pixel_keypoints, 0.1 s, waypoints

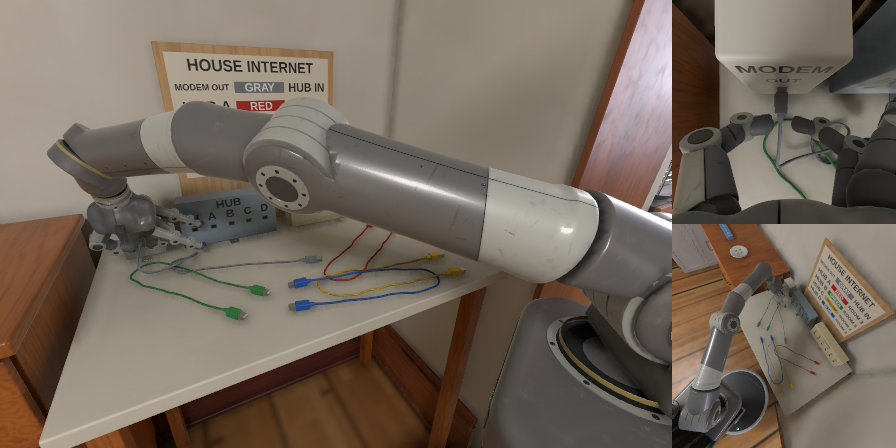R -448 55 720, -18 59 78, 92 -19 36, 21, tips 0 -25 157, 30 126 155, 0 19 160, -30 121 160. Base. Camera 1223, 1 -91 -42

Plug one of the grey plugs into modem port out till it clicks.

R290487497297537496319531500t500501501i500499501m500502500r500504496 B500500500
